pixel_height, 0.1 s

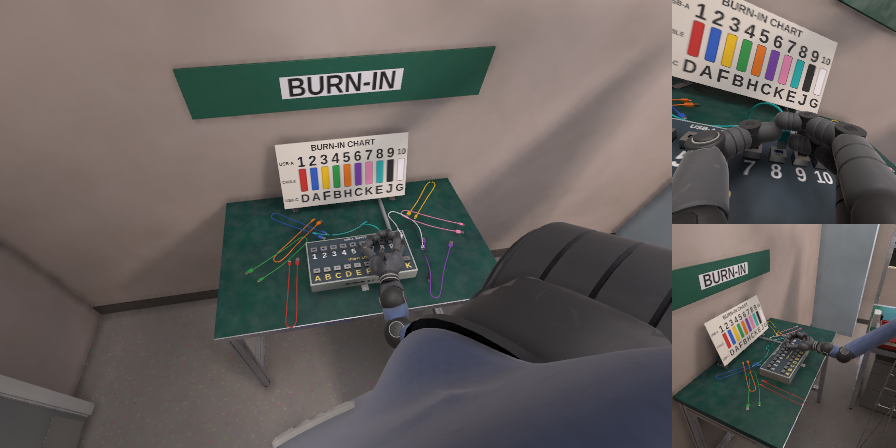R 156 850 660, -3 9 100, 97 -25 5, 0, tips 0 -14 159, 15 -1 158, -15 15 162. Base. Head -35 50. Camera 952, 0 77 64, 100 0 0

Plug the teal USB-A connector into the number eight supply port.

R380234100499500499500t500507496i500498499m500490495 B500500500 E501500
